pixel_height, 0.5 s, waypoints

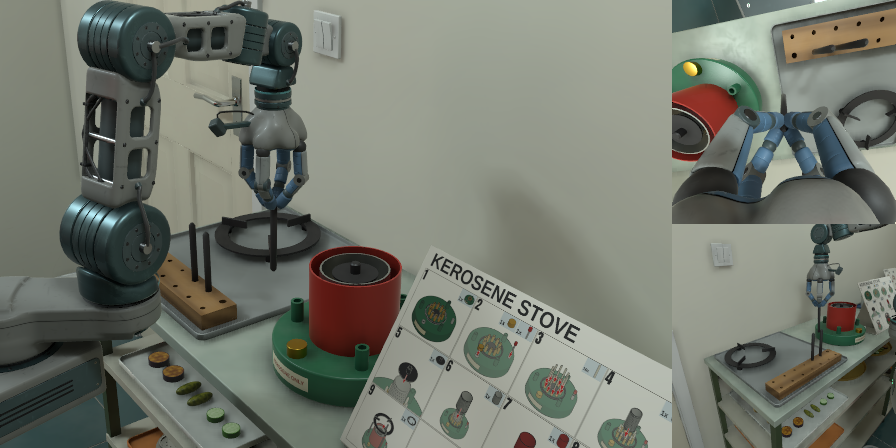R -97 528 1326, -1 100 -1, 29 1 96, 6, tips 0 -12 157, 12 0 157, 0 13 157, -13 0 157. Camera 752, 1 40 92, 100 -2 0

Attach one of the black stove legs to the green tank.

R347196236500565499494t500512493i479500488m500480488r521500488
